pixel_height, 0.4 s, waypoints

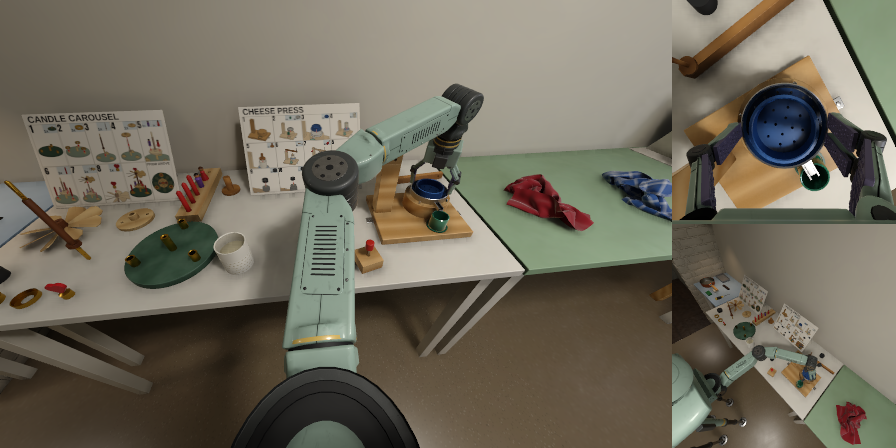R 298 390 597, 9 98 20, 91 0 -40, 101. Base. Head -6 43. Camera 500, 0 69 73, 100 0 0

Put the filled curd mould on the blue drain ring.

R432178131500500500500 B500500500
